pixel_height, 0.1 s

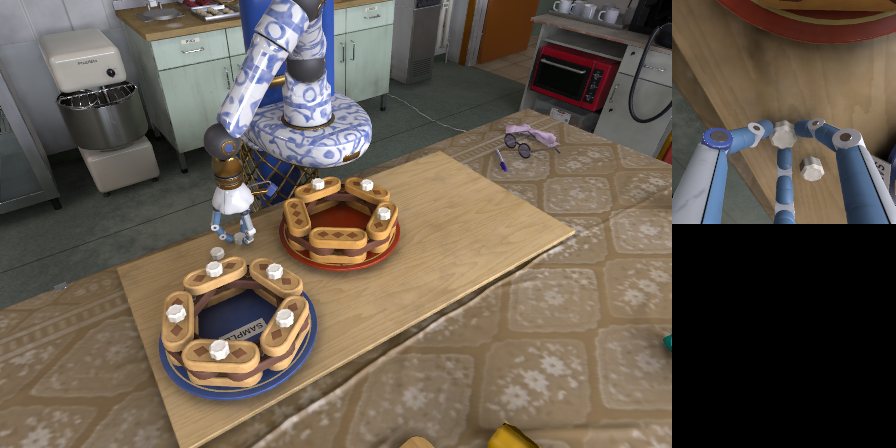R -236 675 811, 0 100 0, -25 0 -97, 29, tips 0 -23 147, 19 11 146, -19 12 146. Base. Camera 706, 0 62 78, 100 1 0

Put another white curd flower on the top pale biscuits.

R239232036500500500484t500505499i496498499m505496500 B500500500
